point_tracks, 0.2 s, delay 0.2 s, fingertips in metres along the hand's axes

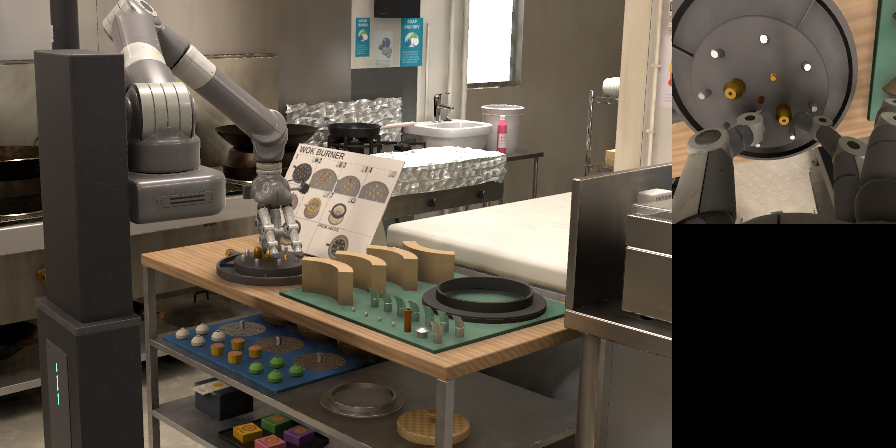R -158 55 2396, 0 98 18, 39 17 -91, 23, tips 0 -24 175, 30 116 164, 0 22 178, -30 118 163. Camera 632, 1 -98 -21
0: (268.5, 196.4, 2.374)
1: (266.2, 244.2, 2.416)
2: (272.2, 247.5, 2.377)
3 thumb: (0.000, -0.024, 0.175)
4 index: (0.030, 0.116, 0.164)
5 middle: (0.000, 0.022, 0.178)
6 ring: (-0.030, 0.118, 0.163)

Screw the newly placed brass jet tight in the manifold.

0: (267.3, 196.4, 2.372)
1: (260.4, 245.4, 2.401)
2: (277.8, 246.1, 2.390)
3 thumb: (0.000, -0.025, 0.175)
4 index: (0.030, 0.123, 0.158)
5 middle: (0.000, 0.023, 0.178)
6 ring: (-0.030, 0.125, 0.157)
